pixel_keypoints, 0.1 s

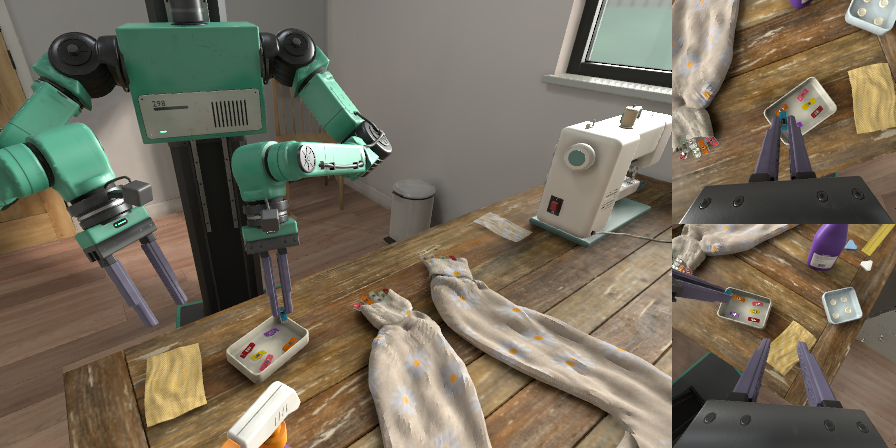R -239 115 544, 40 88 25, -48 44 -76, 40. L -88 134 636, 13 98 15, -94 17 -29, 9. Camera 505, 0 -87 -50

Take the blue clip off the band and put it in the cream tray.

R278509496341603497305642497 L427523492429634493445629490
